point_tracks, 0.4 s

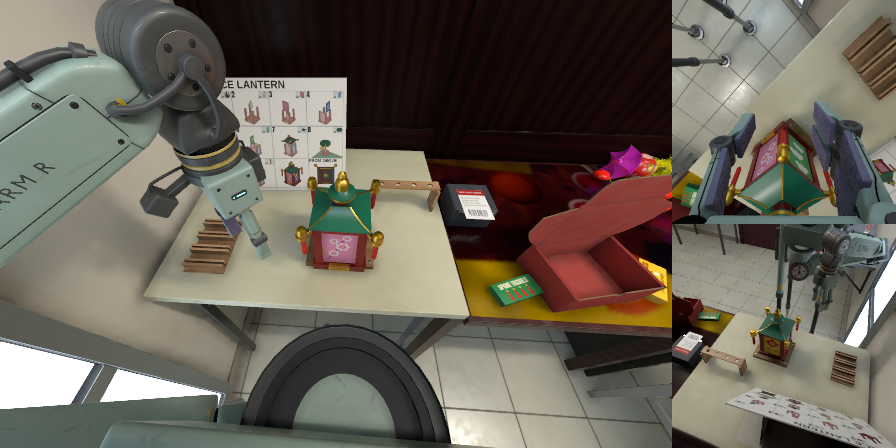R -135 18 387, 1 63 78, -66 -58 47, 60. Base. Camera 546, 0 -63 -78
0: (221.9, 175.8, 0.294)
1: (262.9, 250.4, 0.368)
2: (237.9, 220.0, 0.406)
base: (0.000, 0.000, 0.000)

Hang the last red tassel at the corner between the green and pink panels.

0: (221.3, 176.1, 0.294)
1: (262.0, 251.1, 0.368)
2: (237.1, 220.6, 0.406)
